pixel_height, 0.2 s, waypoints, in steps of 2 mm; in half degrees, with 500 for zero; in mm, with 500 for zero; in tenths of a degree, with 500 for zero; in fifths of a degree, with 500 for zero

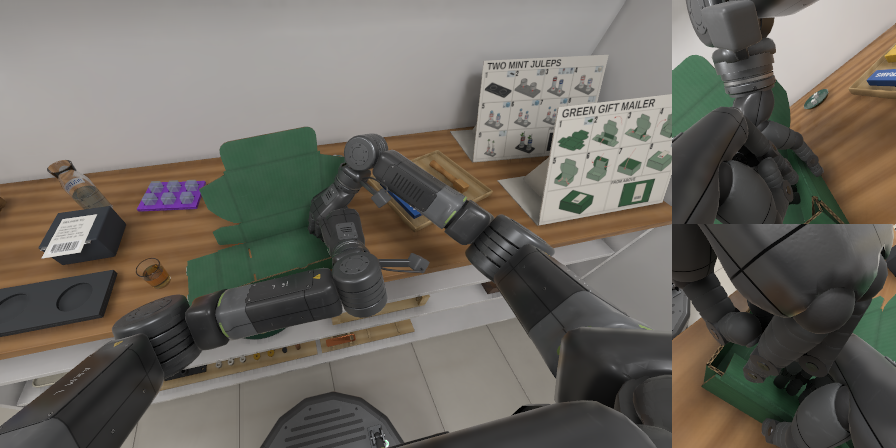R 0 535 421, 14 99 7, -92 16 -36, 30, tips 15 24 125, 21 68 125, 4 70 125, -12 66 122, -28 63 109. L 24 482 372, -8 88 46, 13 47 -87, 0, tips 21 -44 80, 18 -48 125, 6 -44 75, -10 -40 66, -22 -39 60. Base. Head -12 48. Camera 1384, 1 77 64, 100 -1 0

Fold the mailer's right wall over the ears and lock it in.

R335234419500501498485t501511497i500494499m500495500r500499499l500500500 L344234451500500500500t500501501i500500500m500500500r500500500l500500500 B500500500
